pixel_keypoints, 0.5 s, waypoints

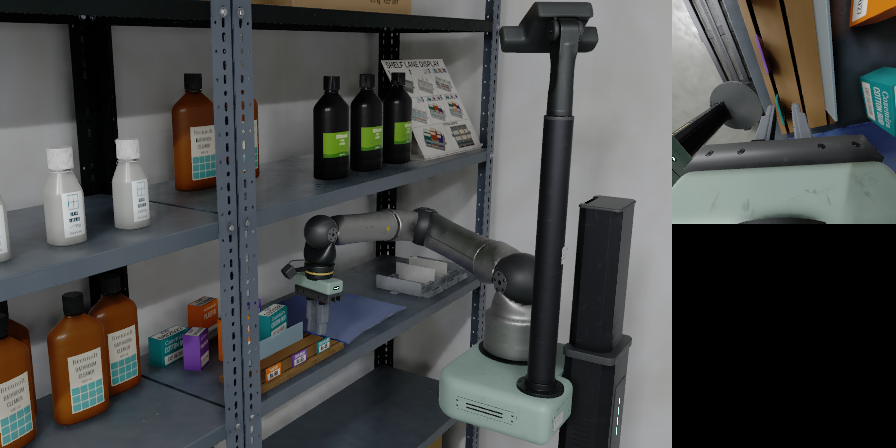R -44 237 1701, -5 98 19, -70 -17 69, 22. Base. Camera 1554, 0 -97 -23

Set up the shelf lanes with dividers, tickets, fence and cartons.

R462597458470678463456671460
